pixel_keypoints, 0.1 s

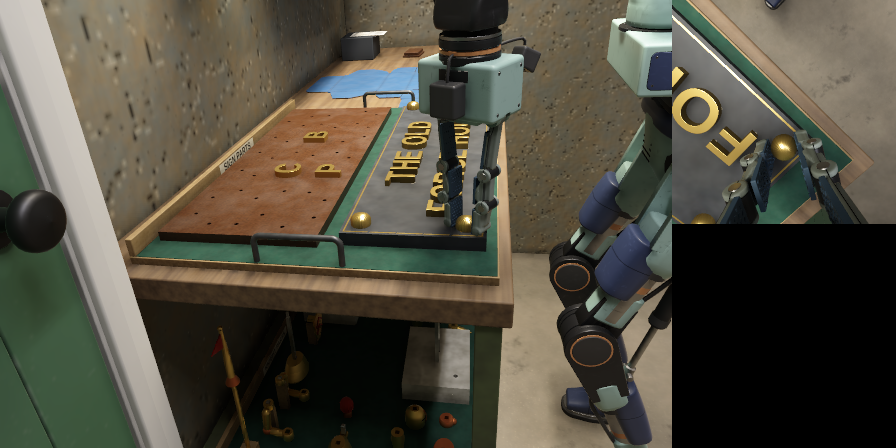R 158 -15 655, 10 88 46, 70 27 -66, 26. Base. Camera 1202, -9 -89 -46

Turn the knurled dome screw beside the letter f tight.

R631336501617475498642487505 B500500500
